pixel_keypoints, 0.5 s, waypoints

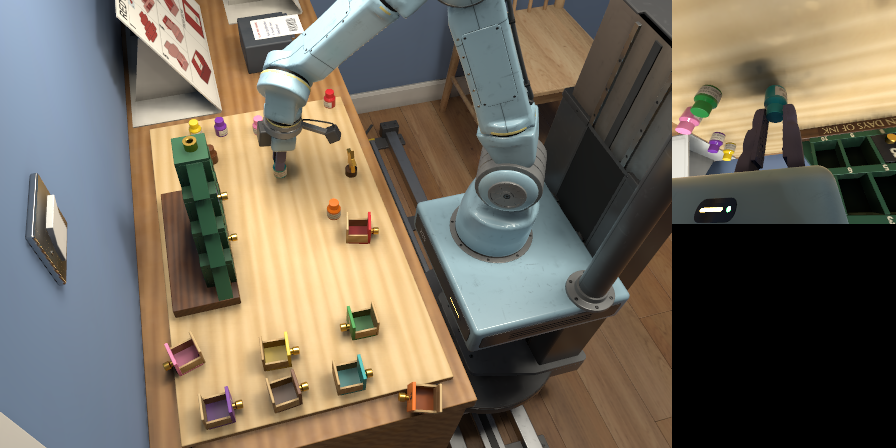R -107 -116 1108, -14 62 77, 23 78 -59, 18. Camera 1678, 0 -61 -79

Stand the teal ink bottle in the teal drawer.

R477434352467496365472519365
